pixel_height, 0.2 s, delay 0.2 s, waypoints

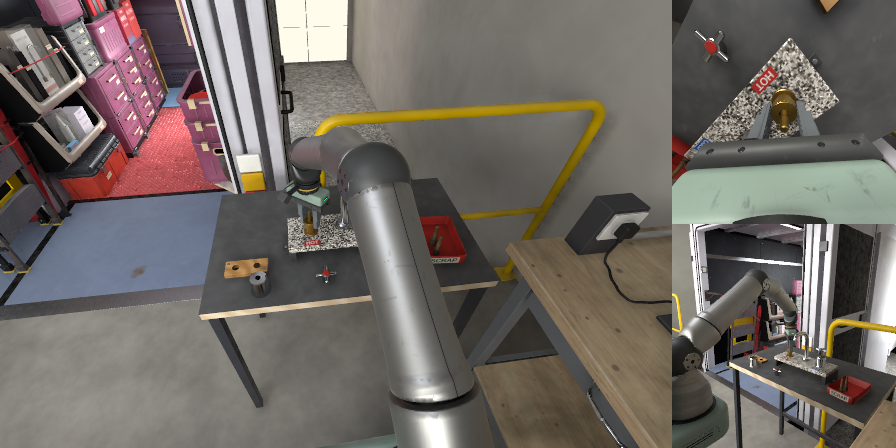R -75 633 665, 0 100 0, -86 0 52, 34. Base. Head -8 44. Camera 737, 0 70 72, 100 0 0

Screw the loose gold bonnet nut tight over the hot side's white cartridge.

R309220103500557500466 B500500500
